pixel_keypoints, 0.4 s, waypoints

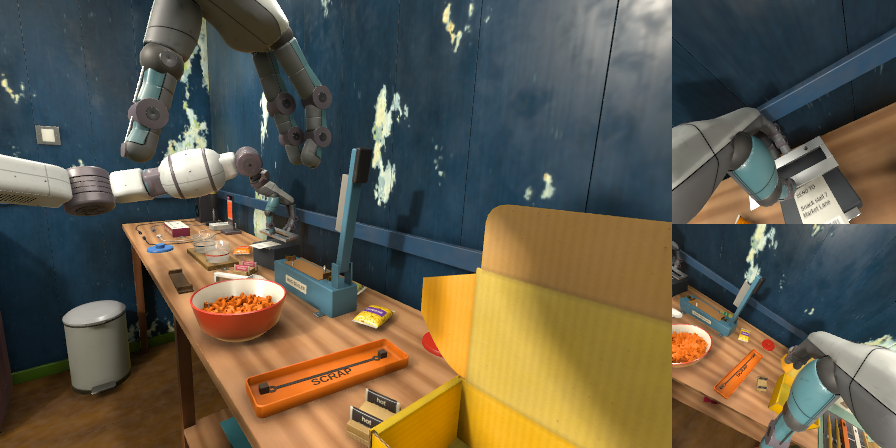R -92 -71 296, -2 98 18, 81 -9 58, 119, tips 21 -14 152, 30 130 154, 6 130 155. L -193 18 1154, -6 99 14, -71 5 -70, 39, tips 20 -28 153, 34 -87 154, 9 -88 153. Base. Camera 345, 2 -98 -18

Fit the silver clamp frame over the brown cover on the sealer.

R391158500t500500500 L446451495438504500449503491t503480495i499509498m500509498 B500500500
